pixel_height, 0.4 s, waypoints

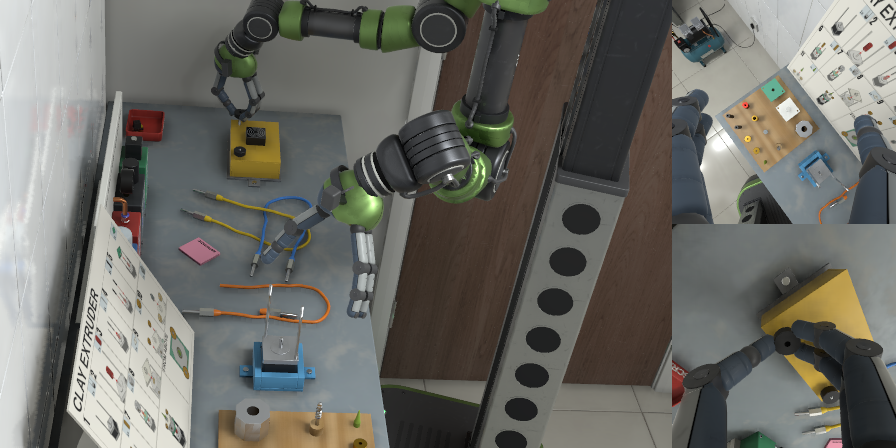R -62 1203 1945, 13 99 -3, 91 -13 -40, 13, tips 0 -15 143, 12 15 146, -12 16 146. L 78 916 1086, -34 83 -44, -79 0 61, 126, tips 0 75 145, 12 -74 147, -12 -74 147. Base. Camera 1281, 7 60 80, 99 -12 0

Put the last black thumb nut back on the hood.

R238116063500500500487t500528485i500469484m500471485 L313279364 B500500500
